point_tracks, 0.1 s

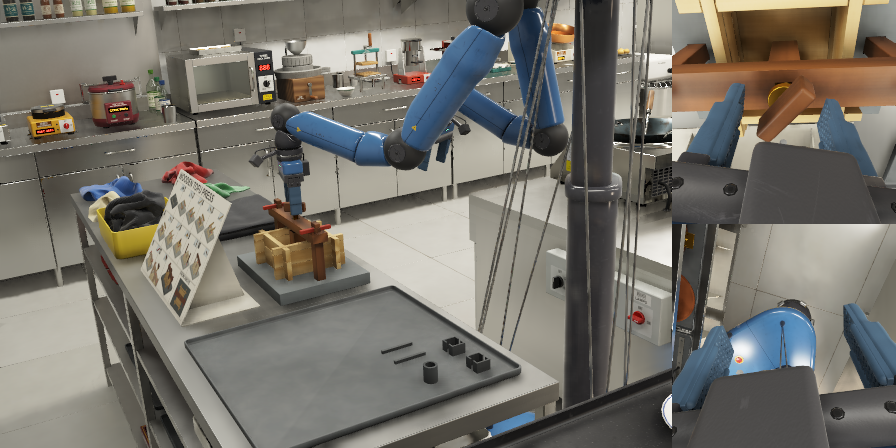R 280 -182 2170, -14 88 45, 60 -29 75, 94. L -107 -45 1882, 7 95 31, 22 29 -93, 63. Base. Camera 719, -7 -95 -31
0: (439.3, 121.8, 2.116)
1: (421.1, 165.2, 2.127)
2: (440.8, 156.4, 2.212)
10: (288.6, 158.9, 1.845)
11: (295.5, 209.6, 1.843)
12: (290.2, 200.9, 1.920)
base: (0.000, 0.000, 0.000)

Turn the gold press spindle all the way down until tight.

0: (439.4, 121.8, 2.116)
1: (421.1, 165.2, 2.127)
2: (440.9, 156.4, 2.212)
10: (288.5, 159.0, 1.845)
11: (302.9, 208.2, 1.851)
12: (283.0, 202.5, 1.912)
